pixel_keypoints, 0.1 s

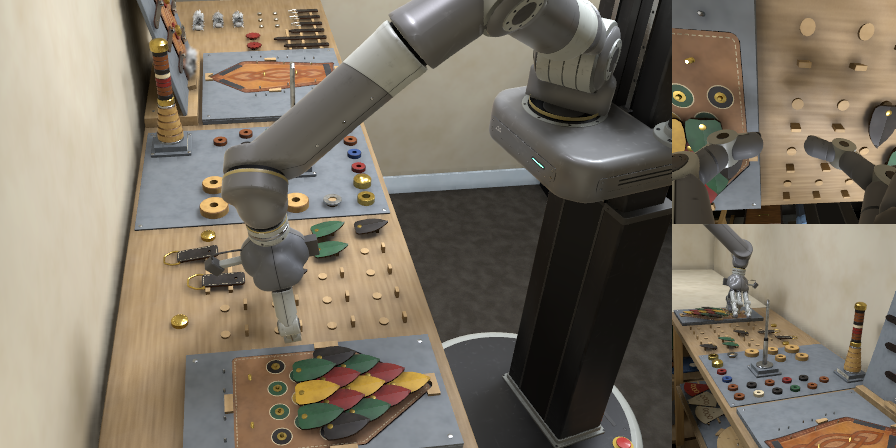R -73 142 1173, 12 74 66, -15 -64 75, 40, tips 0 -33 158, 30 125 157, 0 31 160, -30 124 157. Base. Camera 861, 2 -81 -59

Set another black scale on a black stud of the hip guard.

R436518540451615539448580535t500501500i500500500m500500500r500500500 B500500500
